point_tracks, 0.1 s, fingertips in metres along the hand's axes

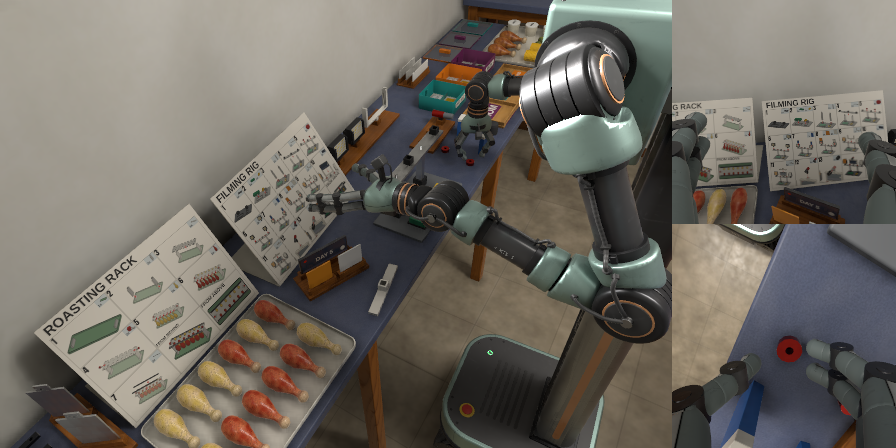R 440 -227 1536, 11 71 69, -99 3 12, 39, tips 0 -29 146, 12 27 146, -12 27 146. L 3 -78 968, -78 -20 59, 59 -53 61, 126, tips 0 75 145, 12 -74 147, -12 -74 147. Base. Camera 1000, -11 -71 -69
0: (475.5, 120.3, 1.452)
1: (481.4, 152.0, 1.532)
2: (462.6, 152.9, 1.539)
3 thumb: (0.000, -0.029, 0.146)
4 index: (0.012, 0.027, 0.146)
5 middle: (-0.012, 0.027, 0.146)
10: (386.6, 194.1, 0.897)
11: (356.9, 167.8, 1.012)
12: (314.1, 202.3, 0.923)
13 thumb: (0.000, 0.075, 0.145)
14 index: (0.012, -0.074, 0.147)
15 middle: (-0.012, -0.074, 0.147)
base: (0.000, 0.000, 0.000)

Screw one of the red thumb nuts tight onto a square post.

0: (473.9, 124.6, 1.465)
1: (479.0, 155.9, 1.545)
2: (461.9, 156.7, 1.551)
3 thumb: (0.000, -0.025, 0.146)
4 index: (0.012, 0.024, 0.146)
5 middle: (-0.012, 0.024, 0.146)
10: (386.5, 194.0, 0.897)
11: (356.9, 167.8, 1.012)
12: (314.1, 202.3, 0.923)
